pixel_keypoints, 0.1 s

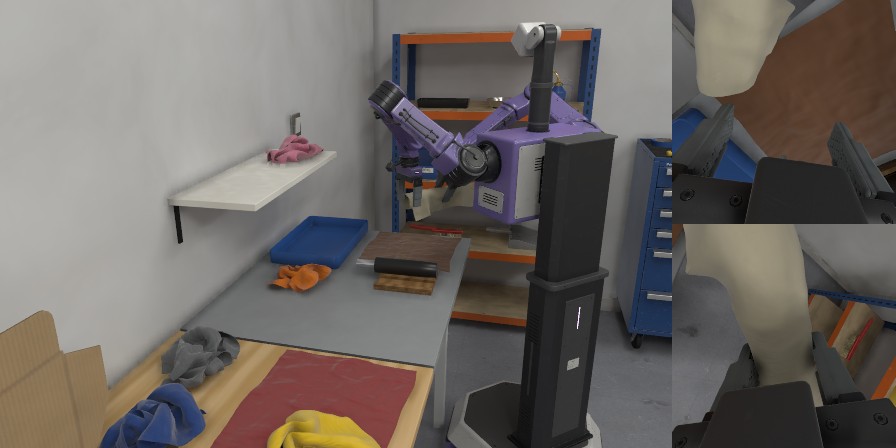R 399 -115 2169, -20 68 71, -39 -72 58, 52. L 257 -86 2043, 3 95 32, 44 27 -85, 94. Base. Camera 732, -3 -95 -32

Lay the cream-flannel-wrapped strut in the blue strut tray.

R615416499608461501601444498 L572413500580468500563457500 B500500512
